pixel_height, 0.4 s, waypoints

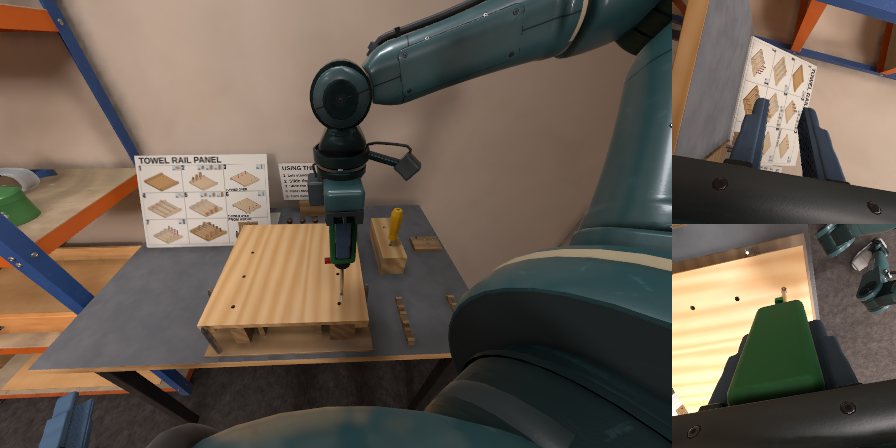R 9 249 276, 2 100 -1, 6 -1 -100, 42. L -394 430 98, -51 2 86, -2 -100 1, 26. Base. Head -32 38. Camera 541, 0 62 79, 100 0 0

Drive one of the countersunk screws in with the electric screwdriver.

R336242283500500500490 L074407111 B500500500
